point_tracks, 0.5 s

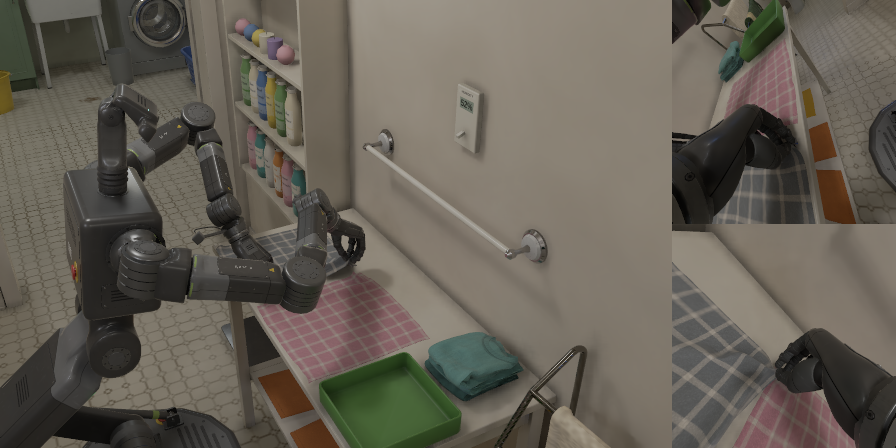R 31 89 1910, 6 89 46, 81 -31 50, 0, tips 15 43 123, 22 57 126, 4 54 125, -12 49 122, -28 51 109. L -214 170 1853, 8 84 54, -69 -34 63, 0, tips 15 -47 121, 25 -54 125, 4 -54 124, -13 -50 122, -28 -52 109. Base. Camera 1841, -2 -86 -50
0: (343.8, 216.3, 1.856)
1: (343.3, 256.8, 1.905)
2: (349.2, 254.3, 1.915)
3: (0.015, 0.043, 0.123)
4: (0.022, 0.057, 0.126)
5: (0.004, 0.054, 0.125)
6: (-0.012, 0.049, 0.122)
7: (-0.028, 0.051, 0.109)
10: (247.5, 250.2, 1.788)
11: (251.8, 285.7, 1.859)
12: (256.5, 288.7, 1.847)
13: (0.015, -0.047, 0.121)
14: (0.025, -0.054, 0.125)
15: (0.004, -0.054, 0.124)
16: (-0.013, -0.050, 0.122)
17: (-0.028, -0.052, 0.109)
base: (0.000, 0.000, 0.000)

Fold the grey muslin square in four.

0: (344.4, 214.7, 1.856)
1: (343.9, 255.2, 1.906)
2: (349.7, 252.7, 1.916)
3: (0.016, 0.053, 0.119)
4: (0.021, 0.047, 0.123)
5: (0.004, 0.051, 0.123)
10: (250.2, 242.1, 1.767)
11: (252.3, 279.3, 1.835)
12: (257.6, 282.1, 1.823)
13: (0.019, -0.067, 0.110)
14: (0.020, -0.037, 0.118)
15: (0.004, -0.048, 0.121)
16: (-0.013, -0.049, 0.122)
17: (-0.027, -0.051, 0.109)
